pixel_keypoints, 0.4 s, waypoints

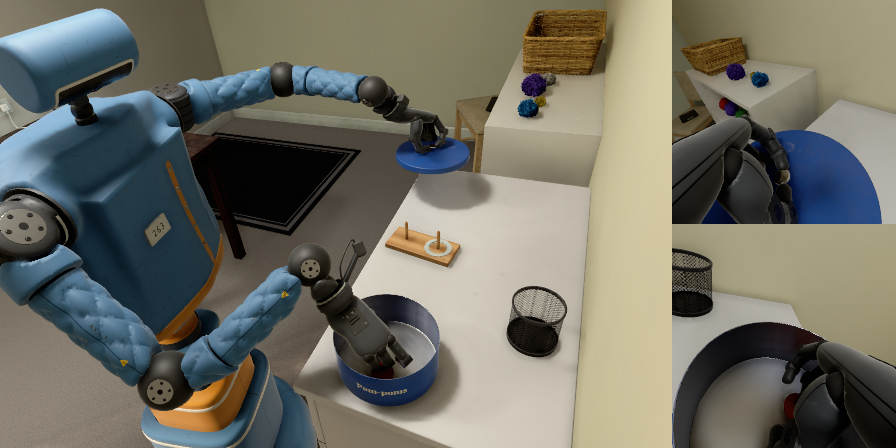R 89 230 802, 34 62 70, 53 50 -69, 30, tips 17 15 108, 27 78 109, 6 44 75, -13 40 67. L 250 -190 1152, 36 90 26, -79 44 -44, 5, tips 17 -32 107, 25 -61 109, 6 -45 63, -14 -43 56. Camera 703, -12 -79 -60

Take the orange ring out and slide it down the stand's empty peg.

R529635506533677499546705503t500500500i499499500m500500500r500500500 L580322500593391501597387498t502491497i499509496m500500500r500500500
